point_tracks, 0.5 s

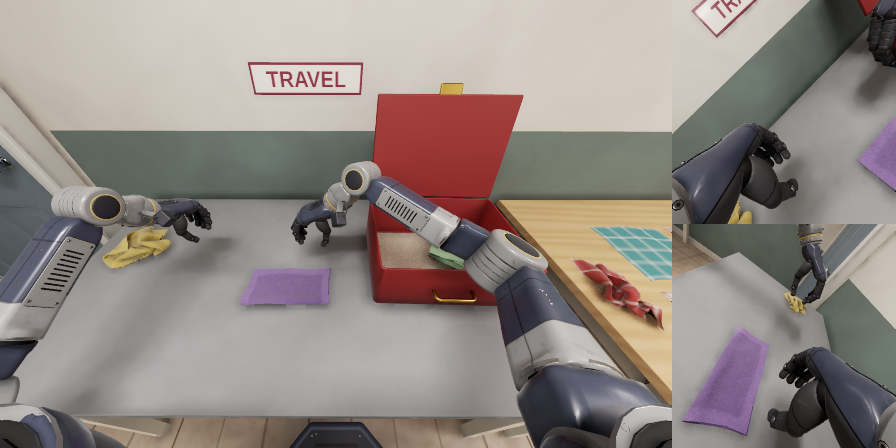R -65 46 619, -3 74 68, -98 -16 14, 46, tips 15 16 124, 21 77 126, 4 78 126, -12 78 122, -28 80 109. L -367 21 607, 4 64 76, -25 75 -62, 30, tips 15 -24 124, 21 -69 126, 4 -69 125, -13 -70 122, -28 -72 109. Base. Head 0 42. Camera 1405, 0 -74 -67
0: (309.1, 205.6, 0.538)
1: (323.0, 241.9, 0.614)
2: (300.0, 237.8, 0.623)
3: (0.015, 0.016, 0.124)
4: (0.021, 0.077, 0.126)
5: (0.004, 0.078, 0.126)
6: (-0.012, 0.078, 0.122)
7: (-0.028, 0.080, 0.109)
10: (173.6, 198.3, 0.516)
11: (193.7, 237.8, 0.592)
12: (205.2, 223.7, 0.623)
13: (0.015, -0.024, 0.124)
14: (0.021, -0.069, 0.126)
15: (0.004, -0.069, 0.125)
16: (-0.013, -0.070, 0.122)
17: (-0.028, -0.072, 0.109)
base: (0.000, 0.000, 0.000)
head: (0.001, 0.733)

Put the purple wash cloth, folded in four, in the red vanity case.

0: (296.1, 221.3, 0.545)
1: (311.9, 254.3, 0.624)
2: (288.5, 252.1, 0.628)
10: (173.6, 198.4, 0.516)
11: (193.7, 237.9, 0.592)
12: (205.2, 223.7, 0.623)
14: (0.021, -0.070, 0.125)
16: (-0.012, -0.070, 0.122)
